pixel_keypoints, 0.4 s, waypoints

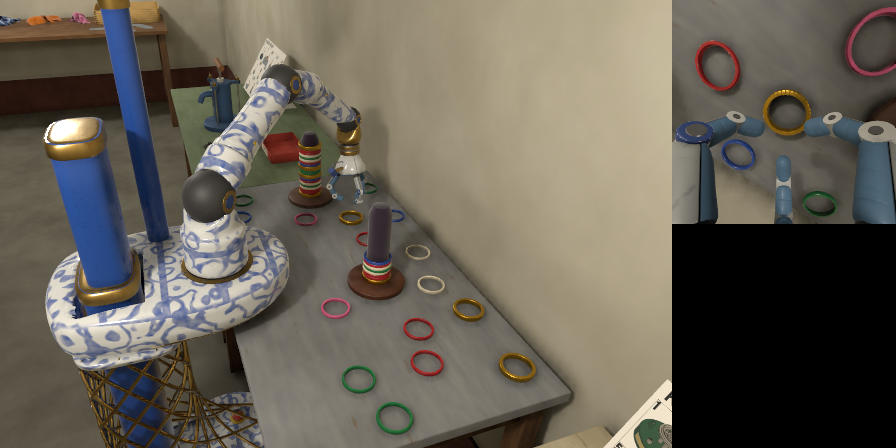R 49 -73 1608, 5 93 38, -40 -33 86, 48, tips 0 -32 133, 28 16 133, -28 15 132. Base. Camera 837, 2 -85 -52

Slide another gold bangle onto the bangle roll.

R510416514516476511506465516t500500500i500500500m500500500
